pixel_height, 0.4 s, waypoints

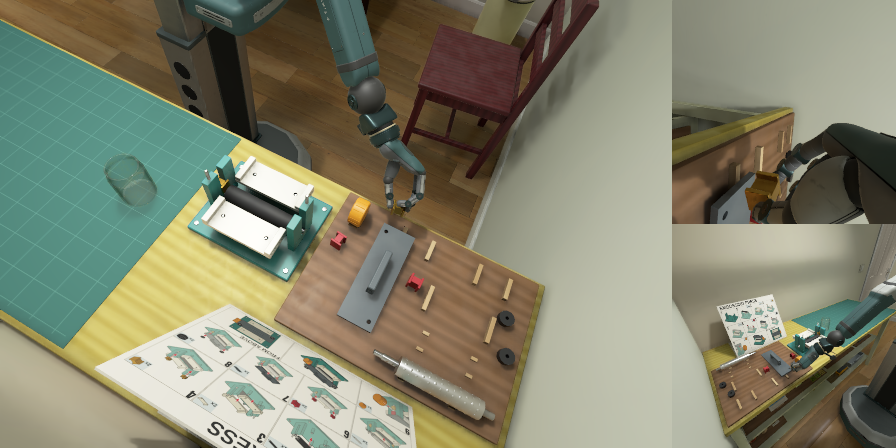R 199 696 411, -12 66 -74, 99 0 -16, 12, tips 23 32 125, 24 70 127, 4 49 114. Base. Camera 790, 8 89 45, 100 -9 0

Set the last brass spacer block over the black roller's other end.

R379201158501512499488t501509498i499492499m500500500 B500500500
